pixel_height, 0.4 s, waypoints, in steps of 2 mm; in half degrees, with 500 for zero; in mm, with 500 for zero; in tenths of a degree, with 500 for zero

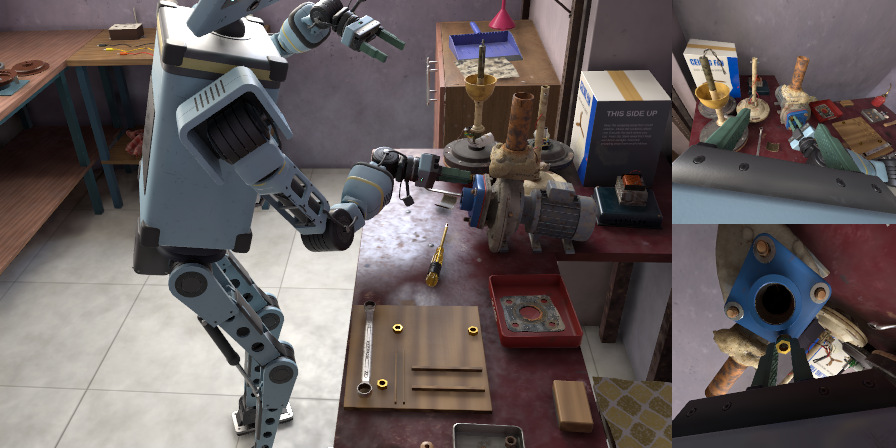R 280 868 1507, 98 16 -14, -4 79 61, 18. L 109 594 1707, 79 39 -48, -52 0 -85, 90. Base. Camera 1773, -3 55 83, 100 6 0

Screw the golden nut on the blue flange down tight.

R464177452464494505515 L390050590499500499500 B500500499
